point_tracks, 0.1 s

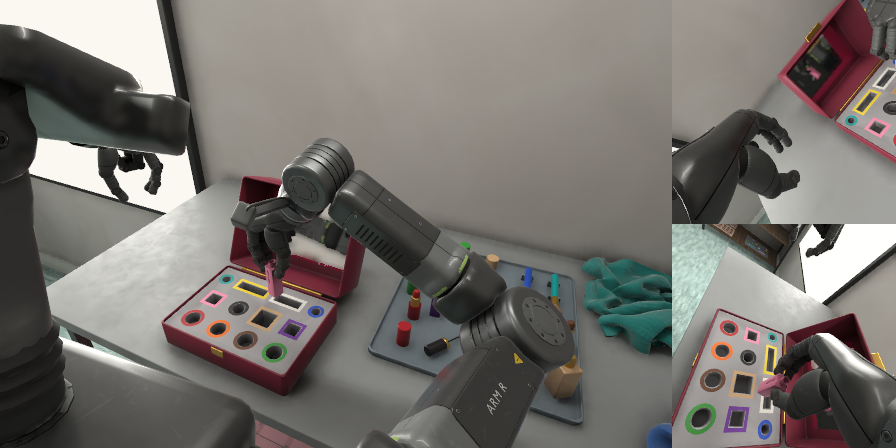R -102 69 664, 1 85 53, -69 -38 62, 16, tips 15 31 124, 24 61 125, 6 62 125, -10 42 56, -22 42 51. L -354 -60 726, 0 85 53, -72 37 -59, 32, tips 15 -23 125, 24 -71 125, 6 -70 125, -10 -40 66, -22 -39 60. Base. Camera 559, 0 -85 -53
0: (264.6, 201.1, 0.600)
1: (278.6, 270.8, 0.653)
2: (265.6, 261.0, 0.675)
3: (0.015, 0.031, 0.124)
4: (0.024, 0.061, 0.125)
5: (0.006, 0.062, 0.125)
6: (-0.010, 0.042, 0.056)
7: (-0.022, 0.042, 0.051)
10: (116.3, 123.6, 0.662)
11: (120.8, 194.3, 0.711)
12: (150.3, 184.8, 0.742)
13: (0.015, -0.023, 0.125)
14: (0.024, -0.071, 0.125)
15: (0.006, -0.070, 0.125)
16: (-0.010, -0.040, 0.066)
17: (-0.022, -0.039, 0.060)
base: (0.000, 0.000, 0.000)

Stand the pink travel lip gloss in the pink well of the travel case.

0: (232.0, 202.8, 0.620)
1: (245.9, 267.8, 0.678)
2: (237.4, 262.9, 0.689)
3: (0.016, 0.041, 0.121)
4: (0.022, 0.057, 0.124)
5: (0.006, 0.057, 0.123)
7: (-0.021, 0.042, 0.051)
10: (116.3, 123.6, 0.662)
11: (120.8, 194.3, 0.711)
12: (150.3, 184.8, 0.741)
13: (0.015, -0.024, 0.124)
15: (0.006, -0.069, 0.125)
17: (-0.021, -0.039, 0.059)
